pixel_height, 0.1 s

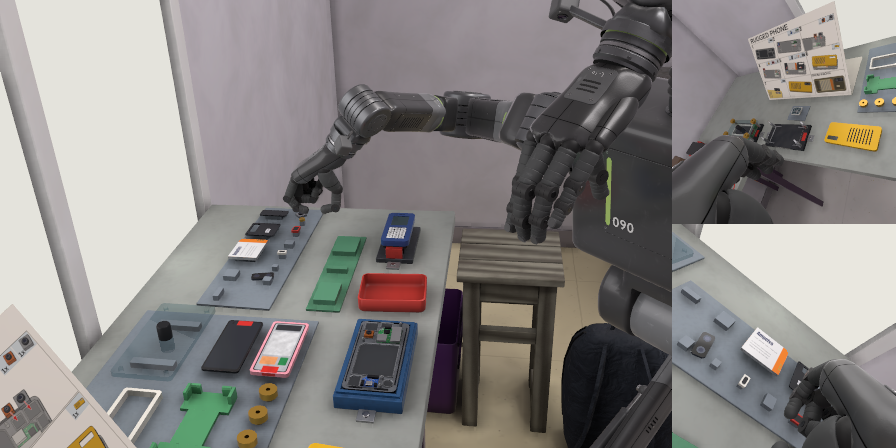R -79 586 1216, 2 100 -1, -98 2 22, 12, tips 17 28 106, 18 66 108, 6 44 74, -10 41 66, -22 39 60. L 199 317 645, 0 100 0, 84 0 55, 96, tips 15 12 123, 21 -106 124, 4 -106 125, -13 -107 122, -28 -104 102. Base. Camera 660, -3 45 89, 100 7 0

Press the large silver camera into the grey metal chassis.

R310204075501522501501t500500500i500500500m500500500l500500500 L560204344500500500500 B500500500
